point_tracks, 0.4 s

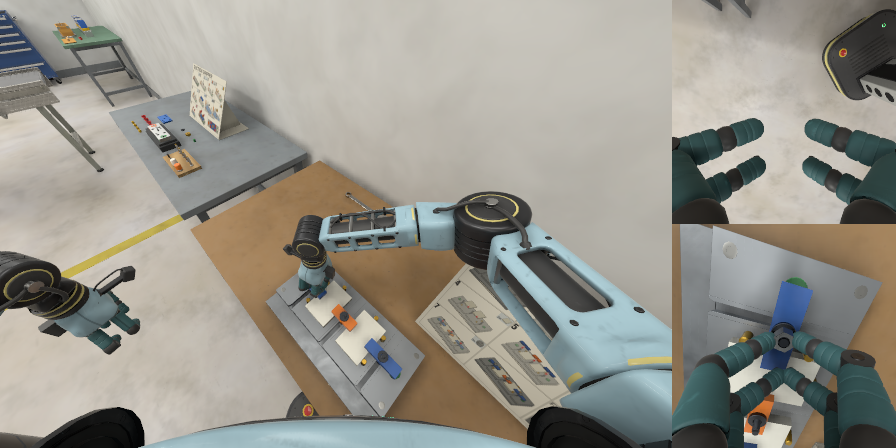R -51 167 627, 0 64 77, 50 -67 56, 11, tips 18 -14 130, 19 14 130, -19 5 127, -19 -6 127. L -449 218 479, -1 64 77, 82 44 -36, 29, tips 19 23 109, 19 -23 109, -19 -23 109, -19 23 109. Base. Head 0 50. Camera 669, 0 -64 -76
0: (313.6, 260.8, 0.535)
1: (313.7, 287.4, 0.618)
2: (319.7, 278.4, 0.636)
3: (0.018, -0.014, 0.130)
4: (0.019, 0.014, 0.130)
5: (-0.019, 0.005, 0.127)
6: (-0.019, -0.006, 0.127)
10: (75.4, 304.5, 0.387)
11: (130.5, 332.0, 0.470)
12: (119.6, 318.0, 0.488)
13: (0.019, 0.023, 0.109)
14: (0.019, -0.023, 0.109)
15: (-0.019, -0.023, 0.109)
16: (-0.019, 0.023, 0.109)
base: (0.000, 0.000, 0.000)
head: (-0.001, 0.868)

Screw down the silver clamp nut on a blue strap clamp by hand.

0: (308.8, 264.1, 0.529)
1: (309.3, 287.0, 0.619)
2: (316.3, 285.1, 0.622)
3: (0.019, 0.001, 0.124)
4: (0.019, -0.009, 0.119)
5: (-0.019, -0.008, 0.120)
6: (-0.019, 0.009, 0.119)
10: (75.6, 304.4, 0.387)
11: (130.6, 332.1, 0.470)
12: (119.6, 317.9, 0.488)
16: (-0.019, 0.024, 0.108)
